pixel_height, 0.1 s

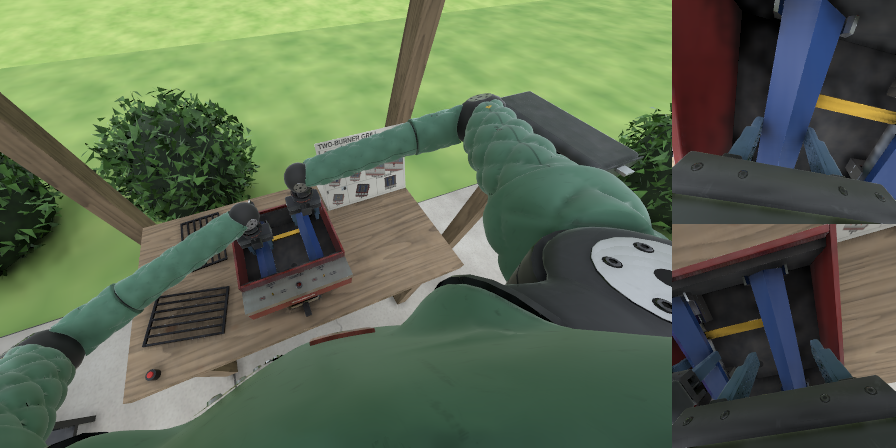R -109 684 486, 0 100 0, 94 0 35, 72. L -279 767 402, 0 100 -1, 93 0 36, 56. Base. Head -21 56. Camera 892, 0 83 56, 100 0 0

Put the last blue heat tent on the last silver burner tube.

R305217208 L262248124500500500516 E500500
